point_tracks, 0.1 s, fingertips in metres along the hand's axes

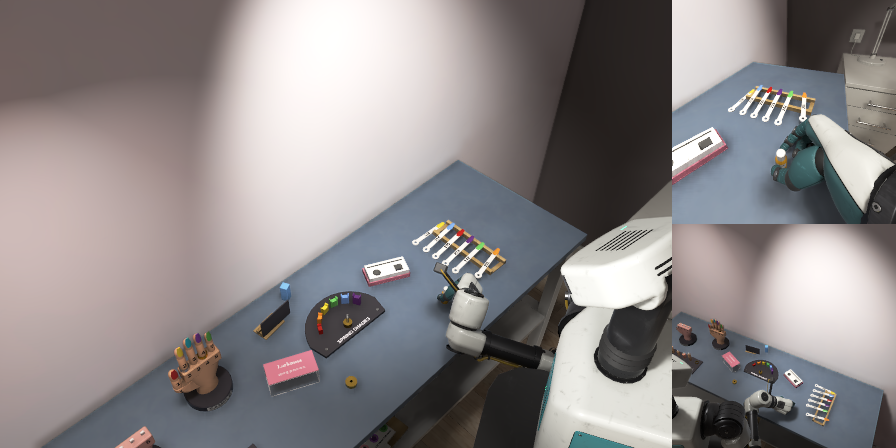R 277 172 1544, -38 29 88, 71 -52 48, 12, tips 15 28 125, 15 67 125, 6 43 74, -10 40 66, -21 39 60. Base. Camera 1262, -4 -71 -71
0: (473.2, 281.5, 1.438)
1: (441.4, 295.2, 1.536)
2: (449.4, 287.9, 1.551)
3 thumb: (0.015, 0.028, 0.125)
4 index: (0.015, 0.067, 0.125)
5 middle: (0.006, 0.043, 0.074)
6 ring: (-0.010, 0.040, 0.066)
7 little: (-0.021, 0.039, 0.060)
base: (0.000, 0.000, 0.000)

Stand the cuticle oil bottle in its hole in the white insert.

0: (473.0, 282.6, 1.441)
1: (442.1, 295.5, 1.540)
2: (448.6, 289.6, 1.553)
3 thumb: (0.015, 0.032, 0.125)
4 index: (0.015, 0.062, 0.125)
5 middle: (0.006, 0.044, 0.074)
6 ring: (-0.010, 0.041, 0.066)
7 little: (-0.021, 0.039, 0.059)
